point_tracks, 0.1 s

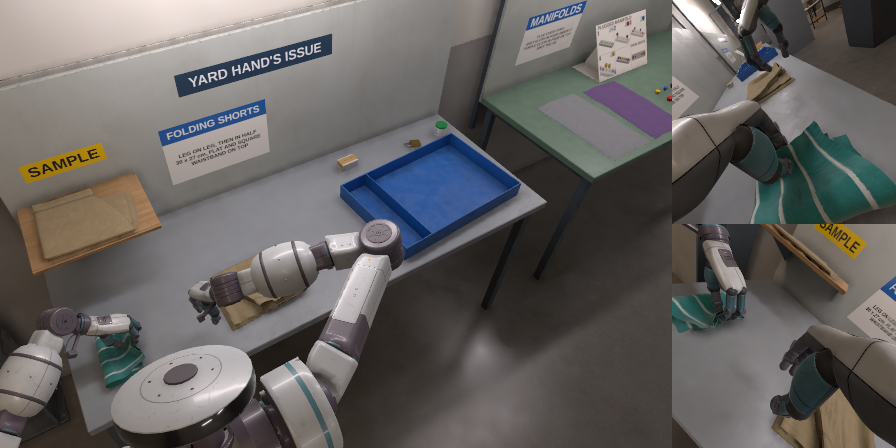R -406 282 1617, -3 68 74, -73 -52 45, 49, tips 21 23 153, 30 93 155, 6 93 155. L -670 382 1642, 6 64 77, -84 45 -30, 7, tips 22 -44 153, 29 -71 154, 6 -72 154. Base. Camera 2328, 2 -68 -73
0: (200.8, 290.1, 1.529)
1: (213.9, 318.6, 1.602)
2: (200.4, 305.6, 1.633)
3: (0.021, 0.023, 0.153)
4: (0.030, 0.093, 0.155)
5: (0.006, 0.093, 0.155)
10: (112.0, 323.6, 1.550)
11: (122.9, 343.9, 1.638)
12: (130.9, 339.6, 1.646)
13: (0.022, -0.044, 0.153)
14: (0.029, -0.071, 0.154)
15: (0.006, -0.072, 0.154)
base: (0.000, 0.000, 0.000)

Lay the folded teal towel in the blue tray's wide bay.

0: (200.8, 290.2, 1.529)
1: (213.9, 318.7, 1.602)
2: (200.4, 305.6, 1.633)
3: (0.022, 0.023, 0.153)
10: (113.3, 323.0, 1.551)
11: (123.5, 343.7, 1.639)
12: (132.9, 338.6, 1.648)
13: (0.021, -0.042, 0.153)
14: (0.030, -0.074, 0.154)
15: (0.005, -0.074, 0.154)
